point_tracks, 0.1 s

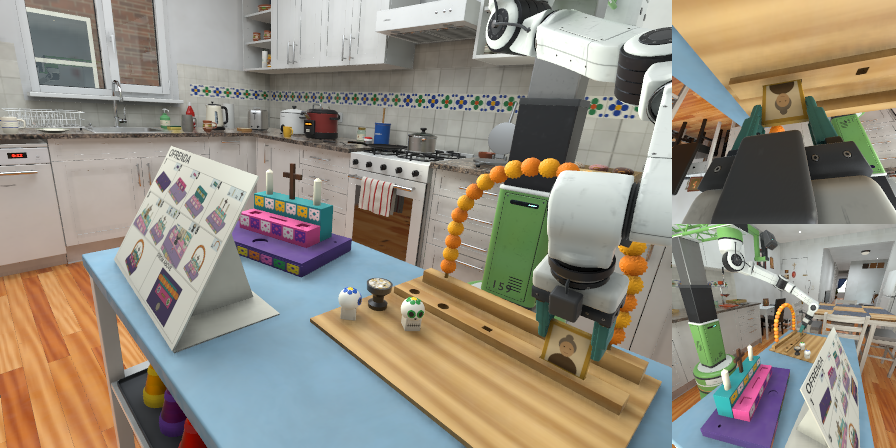R 342 163 531, 25 82 51, -64 -26 73, 59. Base. Camera 375, 6 -95 -30
0: (577.9, 273.3, 0.469)
1: (602.3, 349.4, 0.502)
2: (542.0, 323.1, 0.559)
base: (0.000, 0.000, 0.000)

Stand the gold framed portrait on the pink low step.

0: (578.6, 270.6, 0.468)
1: (599.0, 345.4, 0.504)
2: (545.9, 322.5, 0.555)
